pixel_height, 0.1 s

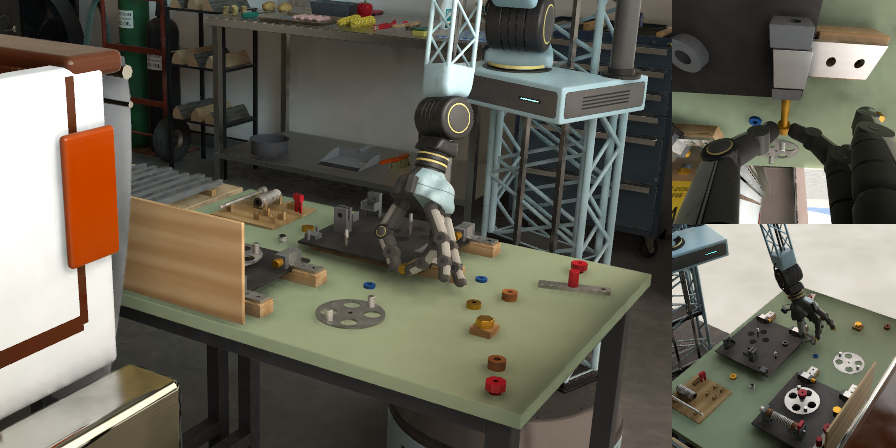R 139 626 1665, -25 89 -38, 85 1 -53, 9, tips 0 -18 175, 30 102 174, 0 15 177, -30 95 176. Base. Camera 674, 1 32 95, 100 -2 0

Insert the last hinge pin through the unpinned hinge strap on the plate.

R404261048500500500491t500526487i500506496m500461478r500500500
